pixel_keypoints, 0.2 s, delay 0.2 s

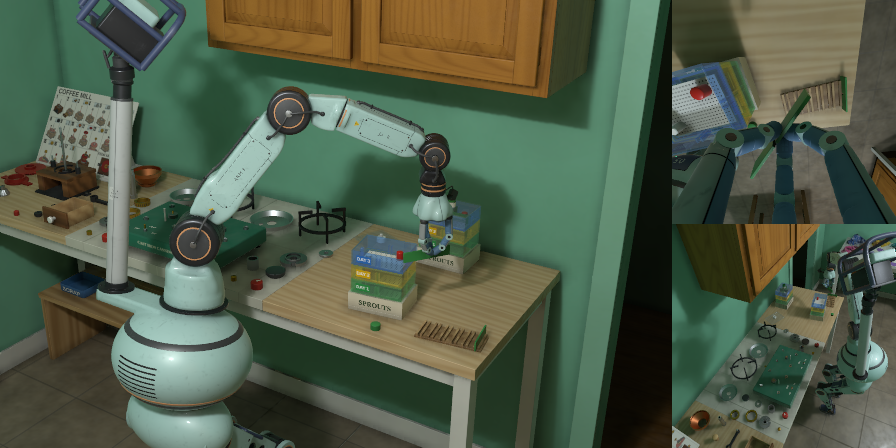R 235 62 2097, 3 91 41, 36 37 -85, 0, tips 0 -10 146, 5 4 145, -6 4 145. Base. Camera 1116, 0 -91 -41

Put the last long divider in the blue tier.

R560440525561503526559509523t500515492i486489490m512490492 B500500500
